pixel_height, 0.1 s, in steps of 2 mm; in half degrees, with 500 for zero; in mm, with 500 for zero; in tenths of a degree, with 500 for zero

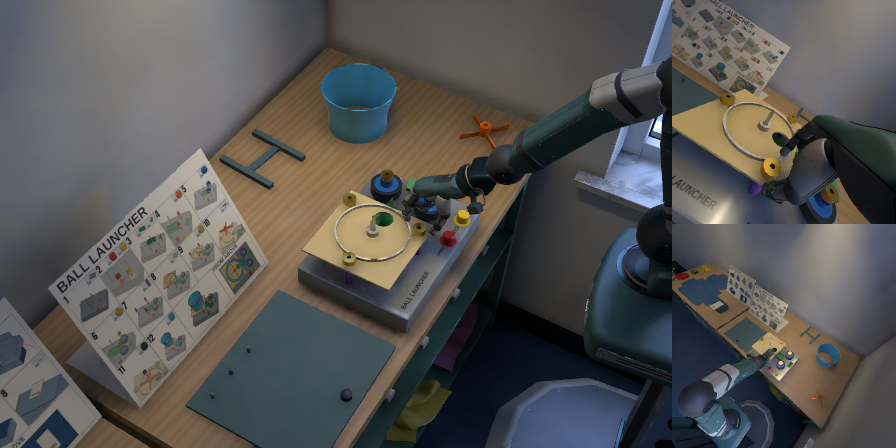R 180 1271 1172, -20 97 -12, -84 -11 54, 28, tips 15 18 125, 15 76 126, 6 44 73. Base. Camera 2249, 0 74 68, 100 0 0

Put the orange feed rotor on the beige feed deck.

R425208494501506500504t500497500i500503500m500499501 B500500500
